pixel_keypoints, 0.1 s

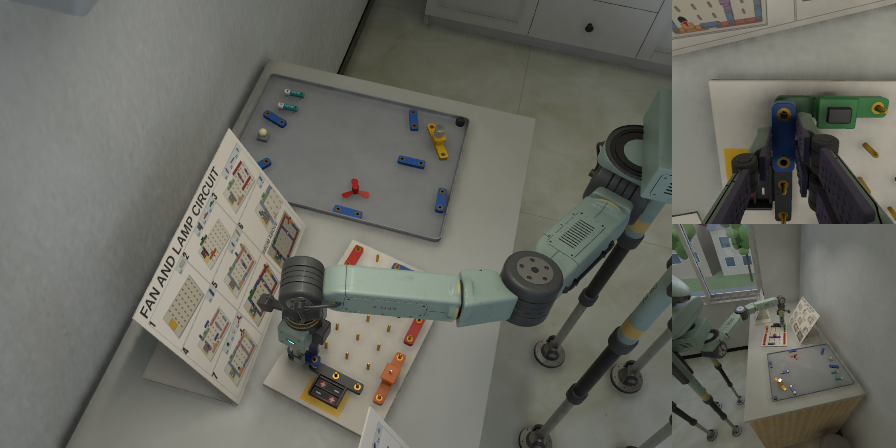R -60 235 1262, -3 58 82, 47 -72 52, 19. Base. Camera 1227, 3 -58 -82

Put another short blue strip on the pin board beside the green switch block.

R466647505463701506471680503
